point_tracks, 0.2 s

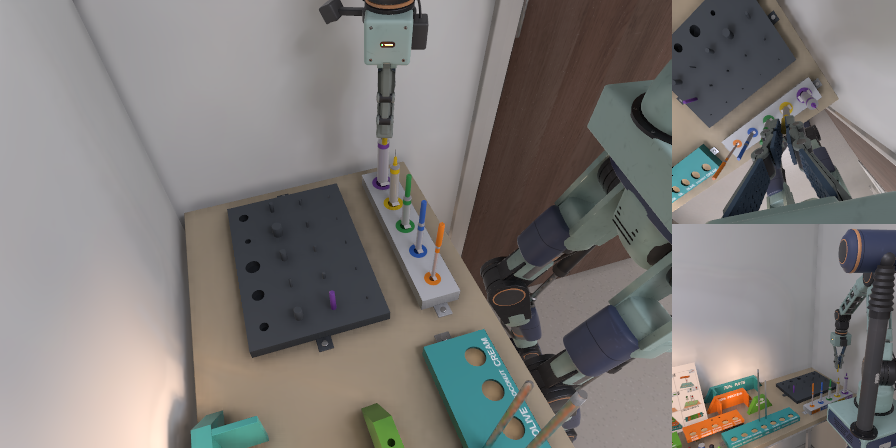R 78 -160 699, 5 66 75, 11 -75 66, 8. Base. Camera 608, -6 -66 -75
0: (386.7, 49.4, 0.610)
1: (383.7, 127.1, 0.690)
2: (384.3, 116.6, 0.708)
base: (0.000, 0.000, 0.000)

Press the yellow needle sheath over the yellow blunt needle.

0: (397.8, 48.8, 0.607)
1: (393.9, 125.2, 0.691)
2: (394.6, 117.7, 0.704)
